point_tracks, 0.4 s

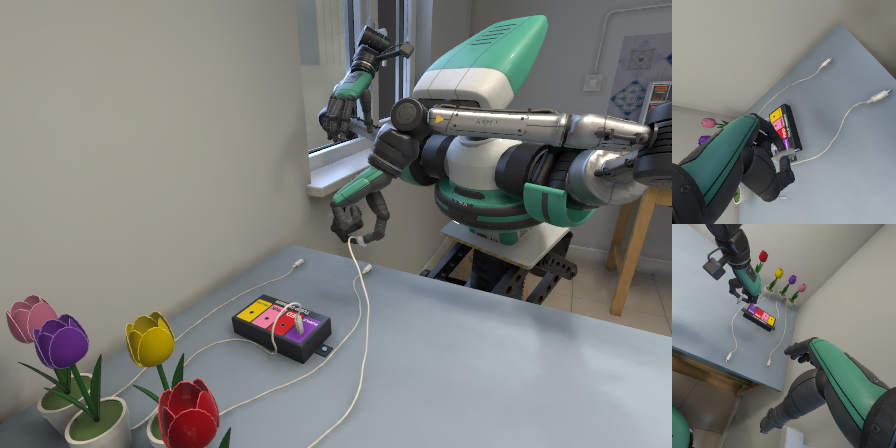R 46 -217 833, 6 92 39, -64 33 -69, 96, tips 15 -12 123, 21 106 124, 4 106 125, -13 107 122, -28 104 102. L 42 38 601, 10 99 11, 94 -6 -33, 1, tips 18 -35 106, 19 -57 107, 6 -45 63, -10 -43 56, -22 -42 51. Base. Camera 420, -6 -92 -38
0: (352.5, 76.7, 0.787)
1: (368.6, 127.9, 0.873)
2: (339.0, 135.3, 0.793)
3: (0.015, -0.012, 0.123)
4: (0.021, 0.106, 0.124)
5: (0.004, 0.106, 0.125)
6: (-0.013, 0.107, 0.122)
7: (-0.028, 0.104, 0.102)
10: (352.7, 175.1, 0.588)
11: (365.3, 245.2, 0.598)
12: (353.4, 245.7, 0.605)
13: (0.018, -0.035, 0.106)
14: (0.019, -0.057, 0.107)
15: (0.006, -0.045, 0.063)
16: (-0.010, -0.043, 0.056)
17: (-0.022, -0.042, 0.051)
base: (0.000, 0.000, 0.000)

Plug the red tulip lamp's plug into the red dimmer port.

0: (352.4, 76.8, 0.787)
1: (368.6, 127.9, 0.874)
2: (338.9, 135.4, 0.794)
10: (320.0, 166.9, 0.582)
11: (329.0, 238.1, 0.558)
12: (317.0, 239.0, 0.562)
13: (0.020, -0.044, 0.101)
14: (0.021, -0.048, 0.103)
15: (0.006, -0.044, 0.063)
17: (-0.021, -0.041, 0.051)
